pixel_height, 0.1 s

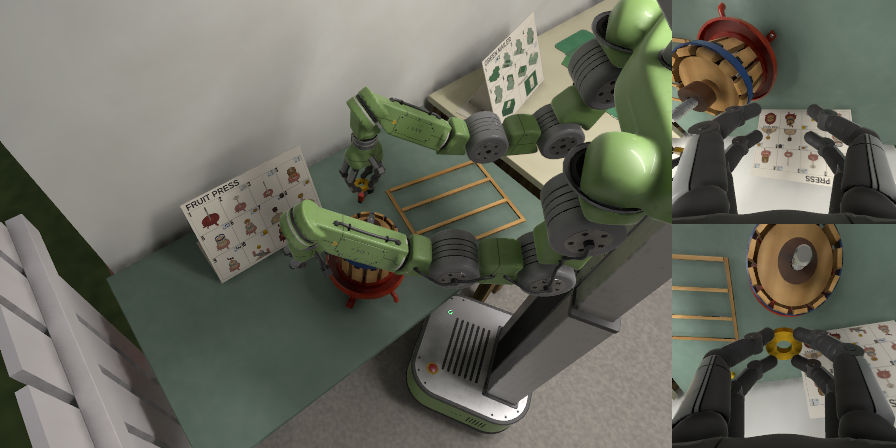R 68 935 770, 0 100 0, -89 0 -46, 20, tips 19 -18 146, 18 18 145, -18 16 146, -18 -16 146. L -58 948 562, 1 95 33, -88 16 -44, 51, tips 18 33 146, 18 -33 146, -18 -34 146, -18 33 146. Base. Camera 1220, 0 83 56, 100 0 0

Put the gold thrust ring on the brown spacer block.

R359181284500500500485t499510496i502486495m502488495r502512495 L310251270500500500501i500500500m500499500r500501500
